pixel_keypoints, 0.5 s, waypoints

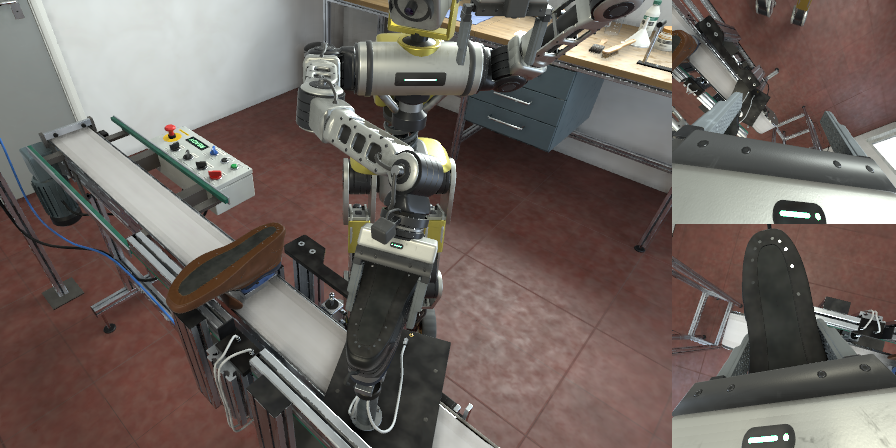R 67 129 683, -22 96 18, -95 -25 18, 82. L 278 -291 795, -1 76 65, 100 -1 2, 110. Camera 842, 1 -76 -65

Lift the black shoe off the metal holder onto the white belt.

R546435490556566491498541490 L675140503694248502621248502
